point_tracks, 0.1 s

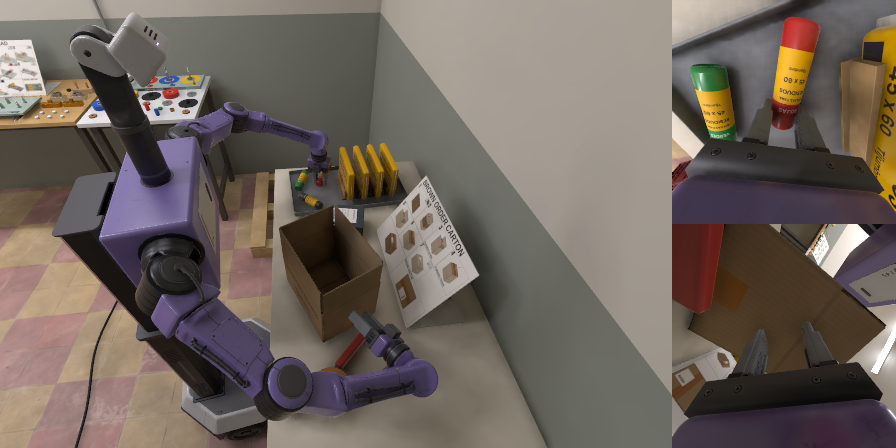R 67 256 896, -60 -49 63, -60 -24 -76, 49. L -72 -196 1481, 0 69 72, 96 21 -20, 33. Base. Camera 961, 1 -69 -72
0: (390.4, 347.9, 0.821)
1: (366.1, 316.2, 0.923)
2: (352.3, 315.7, 0.870)
10: (318.3, 157.9, 1.395)
11: (324.8, 181.0, 1.476)
12: (313.8, 178.9, 1.487)
base: (0.000, 0.000, 0.000)

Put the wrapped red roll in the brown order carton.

0: (390.4, 348.0, 0.821)
1: (366.1, 316.2, 0.922)
2: (352.3, 315.8, 0.870)
10: (318.4, 156.8, 1.390)
11: (324.4, 180.1, 1.471)
12: (313.9, 178.0, 1.481)
base: (0.000, 0.000, 0.001)
